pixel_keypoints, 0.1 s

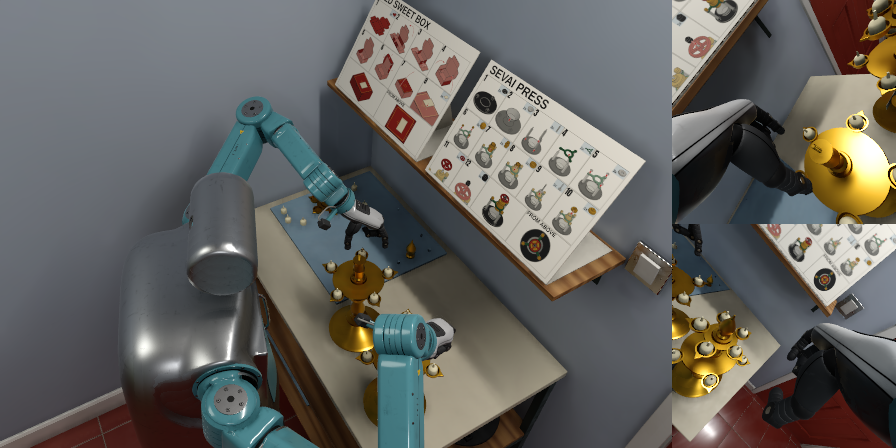R 171 254 1058, 1 71 71, 77 -45 44, 31, tips 16 15 107, 16 78 107, 6 43 74. L 76 51 1407, 1 71 71, -100 3 -3, 53, tips 15 -1 125, 15 -93 126, 6 -44 74. Base. Camera 1347, -1 -71 -71

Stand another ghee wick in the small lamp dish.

R597644500581710501598689499t500500500i500500500m500500500 L526468537513522532537516537t500495499i500505499m500500501 B500500500
